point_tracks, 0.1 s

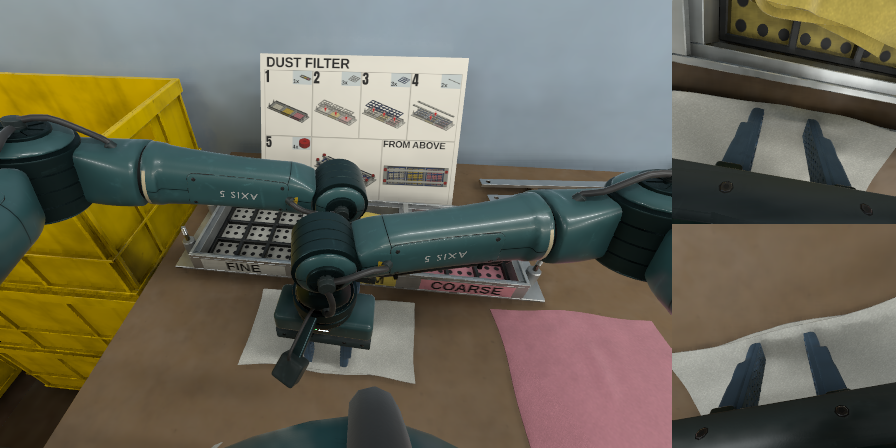R -13 180 453, -1 73 68, -99 -11 11, 38. L 2 116 524, -1 73 68, 99 11 -11, 39. Base. Head 6 43. Camera 467, 0 -73 -68
0: (324.5, 303.6, 0.372)
1: (346.8, 355.7, 0.450)
2: (305.4, 349.6, 0.457)
10: (336.8, 243.8, 0.442)
11: (354.3, 298.1, 0.520)
12: (318.1, 293.2, 0.527)
base: (0.000, 0.000, 0.000)
head: (0.099, 0.751)

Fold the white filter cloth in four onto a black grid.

0: (324.5, 303.6, 0.372)
1: (347.9, 355.7, 0.450)
2: (304.3, 349.6, 0.457)
10: (336.7, 243.8, 0.442)
11: (355.2, 298.2, 0.520)
12: (317.1, 293.0, 0.527)
